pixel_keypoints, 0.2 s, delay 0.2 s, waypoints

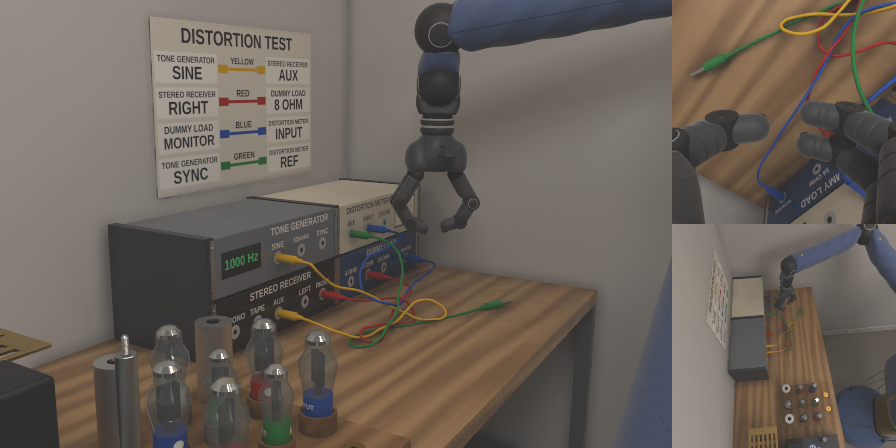R 179 12 1293, -1 98 21, -100 1 -6, 23, tips 0 -24 159, 15 22 160, -15 22 160. Base. Camera 403, 0 -98 -19

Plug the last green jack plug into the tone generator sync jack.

R647445500656544485632537512t500500500i500500500m500500500 B500500500
